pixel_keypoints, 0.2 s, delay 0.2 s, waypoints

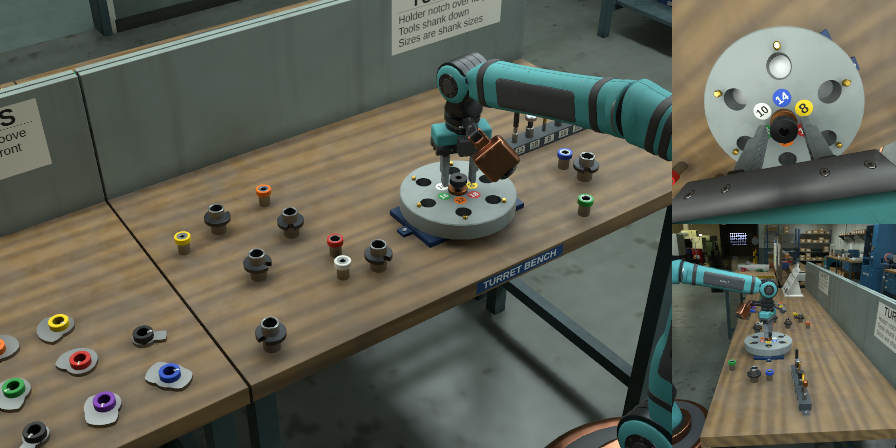R 249 -94 1855, 3 81 59, 98 -13 13, 46. Base. Camera 1102, -3 -81 -59

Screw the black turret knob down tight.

R624353500614432501626428499 B500500500
